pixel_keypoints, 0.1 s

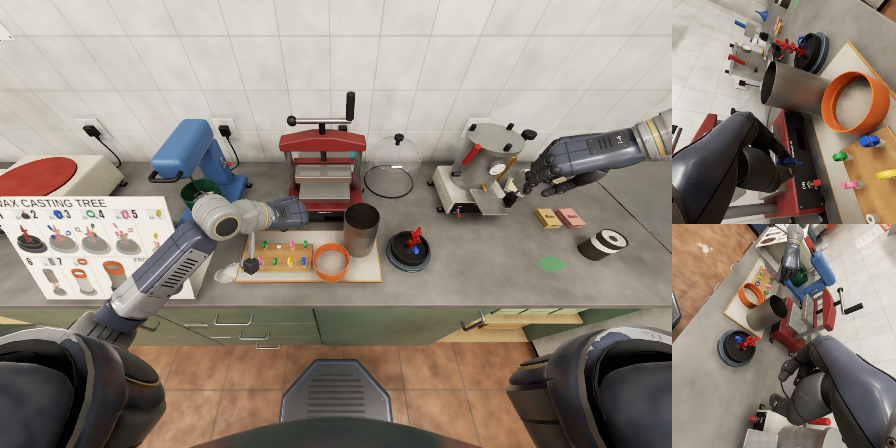R 411 -68 455, 5 40 92, -98 -16 12, 9, tips 15 30 124, 16 63 125, 6 44 75, -10 40 66, -22 39 60. L -106 -1 620, -2 11 99, -97 23 -5, 0, tips 15 -39 124, 17 -51 125, 6 -44 67, -10 -42 60, -22 -40 54. Base. Head 0 53. Camera 641, 0 -61 -80

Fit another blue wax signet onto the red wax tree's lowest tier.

R760387500710450499691447501t500500500i500500500m500500500r500501501l500500500 L477472463476489468483487469t501494498i501505498m500500500r500500500l500500500 E500500
